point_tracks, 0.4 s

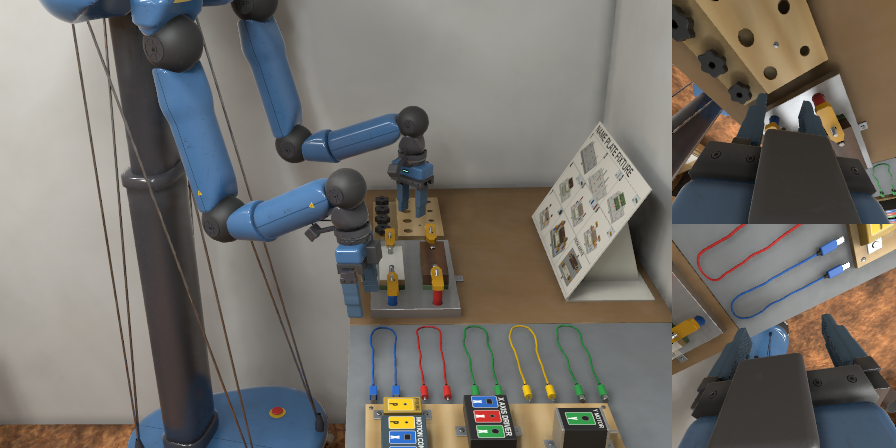R 52 141 1593, 15 92 36, -32 39 -86, 94. L 187 -38 2049, 3 90 44, 71 29 -64, 44. Base. Camera 964, -3 -90 -44
0: (353.2, 239.6, 1.549)
1: (370.5, 283.3, 1.642)
2: (353.3, 311.4, 1.543)
10: (411.4, 162.0, 1.997)
11: (421.1, 211.1, 2.029)
12: (401.0, 204.0, 2.070)
base: (0.000, 0.000, 0.000)

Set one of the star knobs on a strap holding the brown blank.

0: (353.3, 239.8, 1.549)
1: (370.7, 283.5, 1.642)
2: (353.5, 311.6, 1.543)
10: (398.1, 157.9, 2.061)
11: (402.2, 207.0, 2.087)
12: (393.7, 196.9, 2.142)
